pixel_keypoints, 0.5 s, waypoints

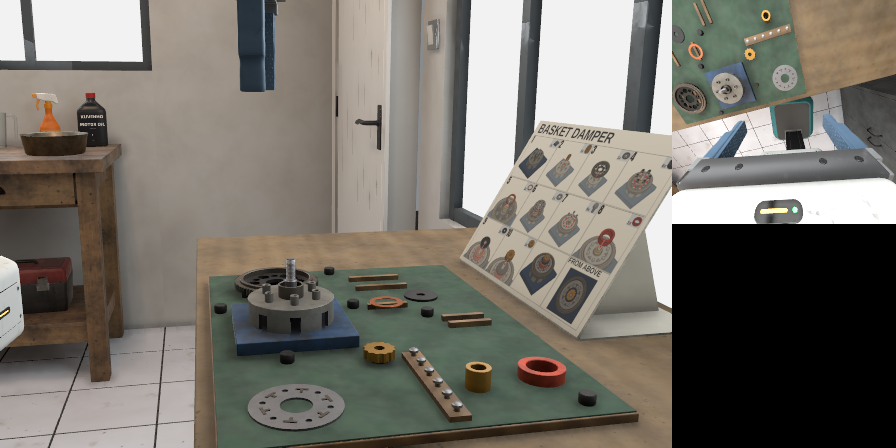R -71 -135 626, 0 98 21, 2 21 -98, 110. Base. Camera 1155, 0 -98 -21

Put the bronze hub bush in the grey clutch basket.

R575309587571481532573500642 B500500500
